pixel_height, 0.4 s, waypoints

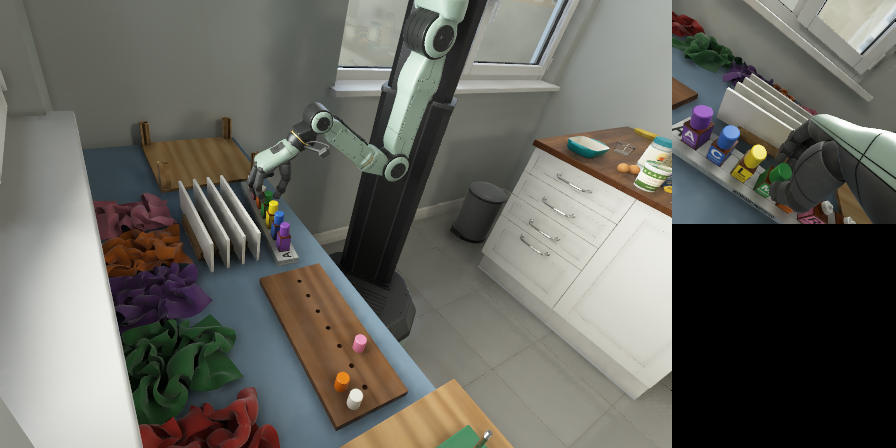R -93 612 945, -3 100 -2, -90 -3 -43, 27, tips 20 34 149, 31 80 150, 8 79 149, -14 51 68. Base. Camera 709, 10 58 81, 99 -17 0

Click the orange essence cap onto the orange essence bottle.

R270188123500499500514t500492500i500507500m500508500r500497510 B500500500
